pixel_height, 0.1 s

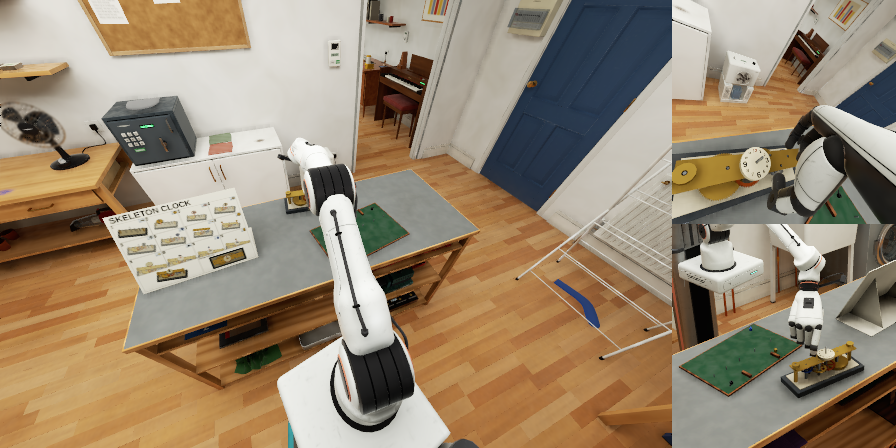R -93 664 908, 0 100 2, 41 -2 91, 31, tips 23 31 158, 23 103 159, 9 63 94, -13 59 83, -32 58 75. Camera 783, 0 72 70, 100 0 0

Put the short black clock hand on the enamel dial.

R325186121499479501499t500500500i500500501m500499510r499498508l501498505
